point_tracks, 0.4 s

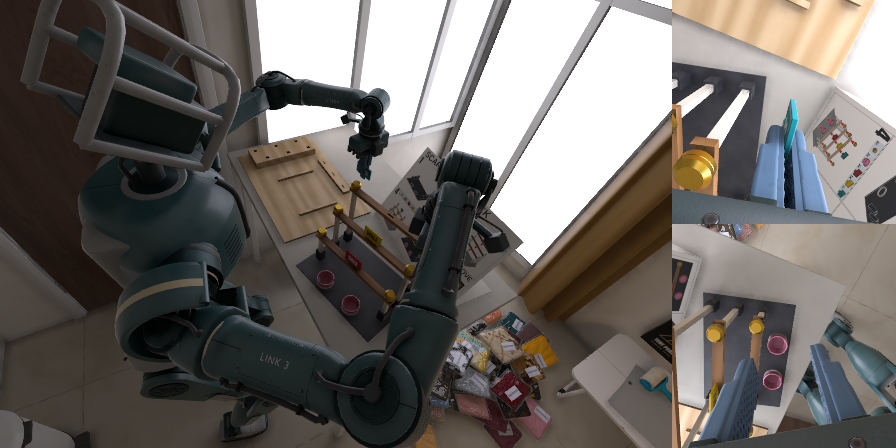R 162 72 611, -7 67 74, -46 64 -62, 41. L 83 -162 983, -8 67 74, 79 -41 46, 3. Base. Camera 869, 8 -67 -74
0: (442.8, 218.1, 0.522)
1: (427.2, 250.7, 0.630)
2: (417.6, 274.1, 0.593)
10: (369.1, 133.5, 0.895)
11: (365.7, 167.3, 0.988)
12: (359.9, 169.9, 0.978)
base: (0.000, 0.000, 0.000)

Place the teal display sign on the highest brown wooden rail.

0: (442.8, 218.3, 0.522)
1: (427.3, 250.8, 0.630)
2: (417.6, 274.3, 0.593)
10: (387.2, 143.8, 0.809)
11: (381.0, 179.7, 0.903)
12: (375.8, 182.5, 0.893)
